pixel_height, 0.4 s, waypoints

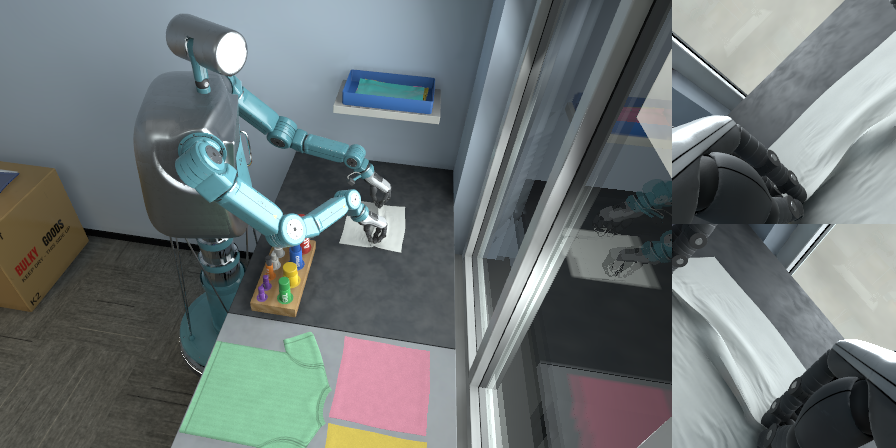R 160 1177 1199, -1 100 0, 100 1 6, 0, tips 16 36 125, 22 50 125, 6 50 125. L 189 1166 1379, 0 100 0, -99 0 16, 0, tips 14 -43 124, 22 -51 126, 3 -51 126. Base. Camera 1193, 1 68 73, 100 -2 0

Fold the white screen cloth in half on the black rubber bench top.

R373238016t503532486i497480490m500490494 L377202028500499497530t501520500i500482500m501482500 B500500500
